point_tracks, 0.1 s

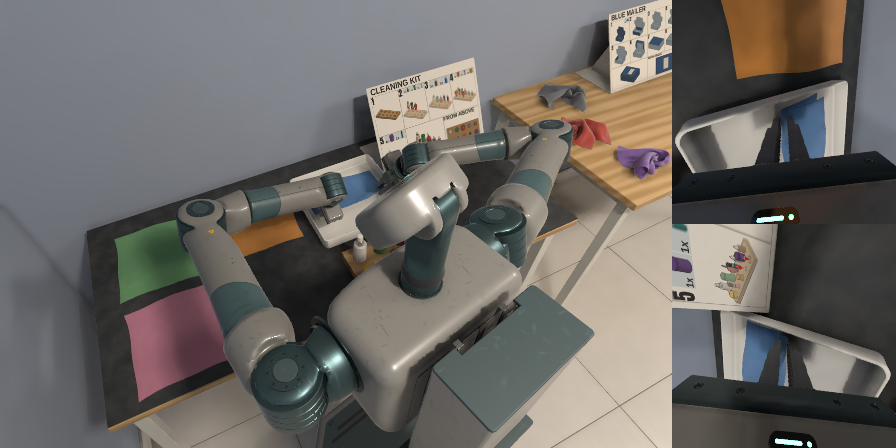R 148 -116 1414, -27 25 93, 38 91 -13, 12. L -43 -42 1358, -12 19 98, -39 -91 13, 12. Base. Camera 1810, -4 -66 -75
0: (395.0, 174.8, 1.303)
1: (378.3, 183.2, 1.417)
2: (382.2, 192.2, 1.412)
10: (325.1, 200.4, 1.241)
11: (319.5, 204.8, 1.360)
12: (323.5, 214.2, 1.356)
base: (0.000, 0.000, 0.000)

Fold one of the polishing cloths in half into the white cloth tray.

0: (395.2, 174.8, 1.301)
1: (378.2, 182.7, 1.415)
2: (382.6, 192.6, 1.411)
10: (325.1, 200.2, 1.239)
11: (319.3, 204.1, 1.359)
12: (323.6, 214.5, 1.354)
